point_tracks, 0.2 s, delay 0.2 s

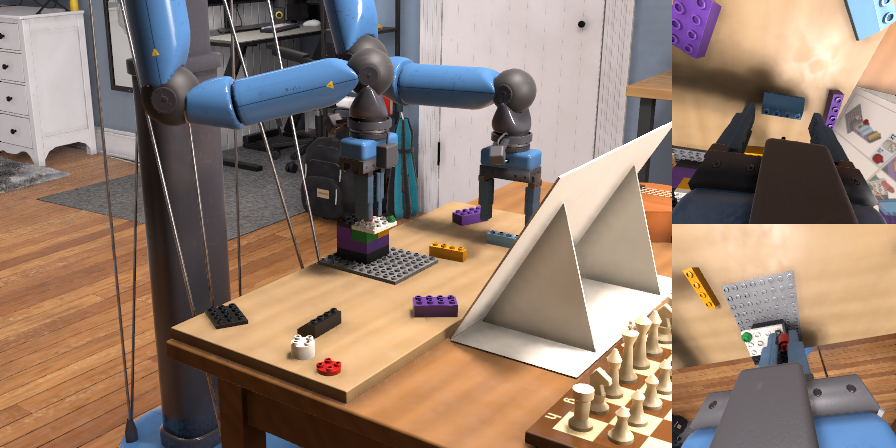R 53 -23 1485, 0 95 31, -62 24 -74, 14. L 305 -13 1611, 2 95 30, 81 17 -57, 75. Base. Camera 561, -1 -95 -31
0: (368.3, 136.6, 1.448)
1: (373.9, 206.4, 1.498)
2: (361.4, 211.2, 1.472)
10: (510.1, 149.5, 1.574)
11: (532.1, 220.2, 1.584)
12: (483.0, 211.4, 1.638)
base: (0.000, 0.000, 0.000)

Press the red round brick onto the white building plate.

0: (372.5, 138.3, 1.453)
1: (376.0, 208.8, 1.498)
2: (368.8, 211.6, 1.483)
10: (509.8, 149.4, 1.574)
11: (531.9, 220.1, 1.583)
12: (482.7, 211.3, 1.637)
